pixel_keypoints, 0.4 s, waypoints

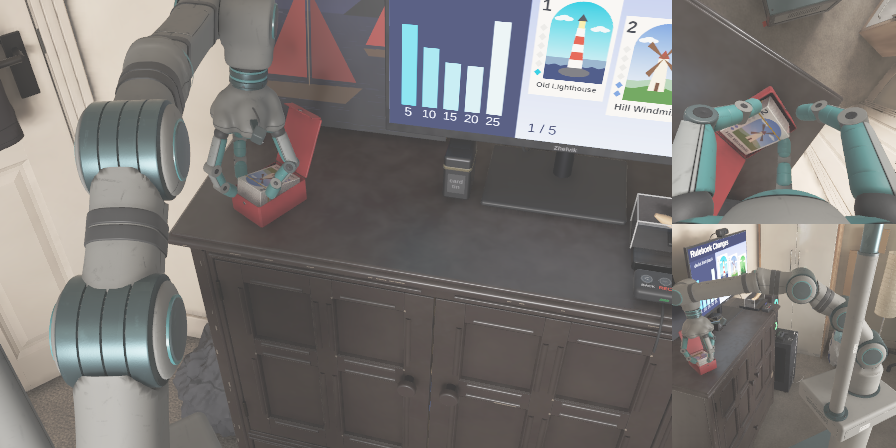R -152 -69 1289, -9 84 54, -96 -21 18, 60, tips 0 -45 178, 26 15 175, -38 22 178. Camera 862, -5 -75 -66

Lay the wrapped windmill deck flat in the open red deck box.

R411341500434445499386430500t500496500i503502500m497501500
